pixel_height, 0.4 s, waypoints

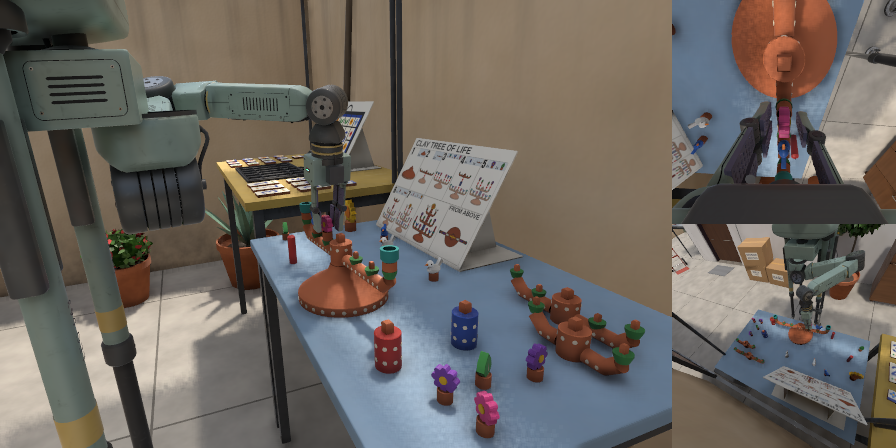R -33 260 881, -6 99 13, -90 0 -43, 32. Base. Camera 408, -1 29 96, 100 5 0

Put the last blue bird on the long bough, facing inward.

R327203186 B500500500
